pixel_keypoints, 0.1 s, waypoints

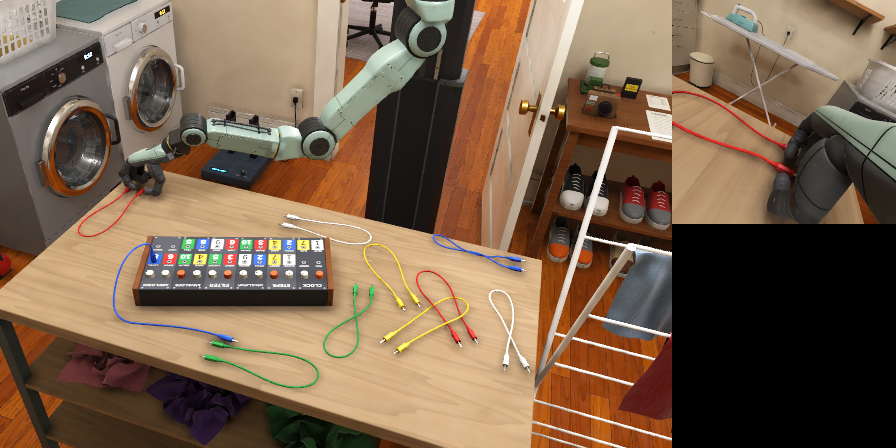R -557 -90 1702, -24 86 45, -93 -34 14, 13, tips 22 34 129, 23 79 130, 8 53 89, -14 48 80. Base. Camera 993, 6 -79 -60

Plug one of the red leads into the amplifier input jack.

R309398501311457501299451502t500499500i500500500m500500500r500501499 B500500500
